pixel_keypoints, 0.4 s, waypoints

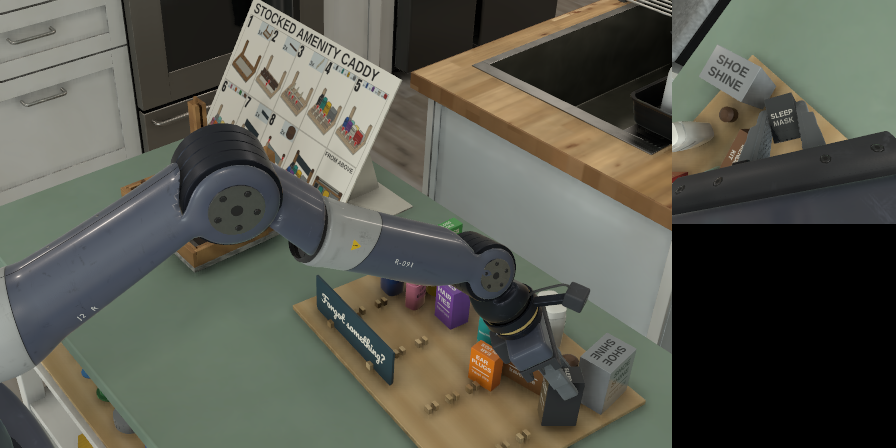R 292 198 1220, 57 67 48, 0 59 -81, 29. Base. Camera 963, 0 -81 -59

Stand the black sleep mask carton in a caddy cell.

R653528480695602482703636484 B500500500
